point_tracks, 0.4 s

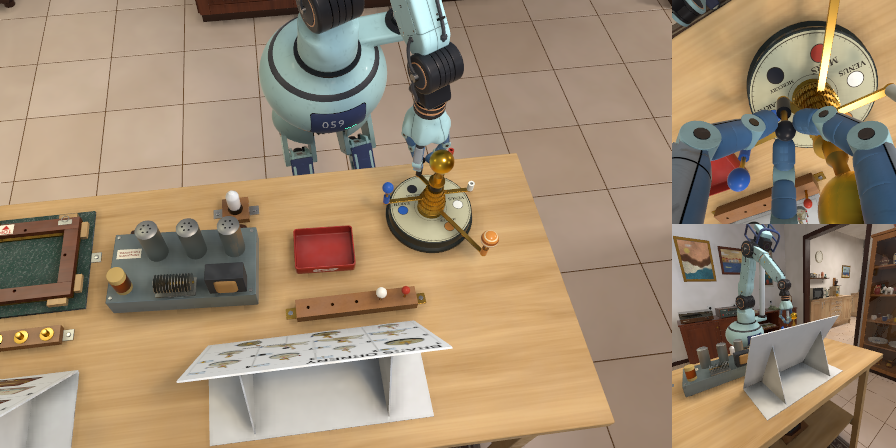R 179 -138 1219, 3 53 85, 64 64 -42, 14, tips 0 -14 146, 14 8 146, -13 8 147. Base. Camera 1128, 0 -52 -85
0: (426.4, 118.3, 1.117)
1: (414.7, 152.3, 1.226)
2: (426.3, 162.1, 1.212)
3: (0.000, -0.014, 0.146)
4: (0.014, 0.008, 0.146)
5: (-0.013, 0.008, 0.147)
base: (0.000, 0.000, 0.000)

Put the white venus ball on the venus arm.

0: (429.0, 103.9, 1.077)
1: (414.3, 138.9, 1.189)
2: (431.3, 151.9, 1.170)
3: (0.000, -0.023, 0.146)
4: (0.019, 0.011, 0.146)
5: (-0.019, 0.011, 0.146)
